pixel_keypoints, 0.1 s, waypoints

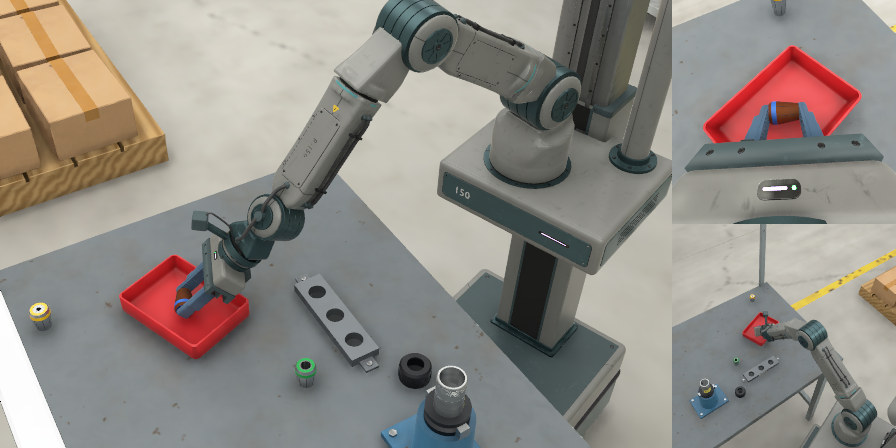R -247 124 1454, -69 60 40, -15 -66 73, 40. Base. Camera 1096, 0 -74 -67

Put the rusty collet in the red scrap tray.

R397552503350631506349599501 B500500500
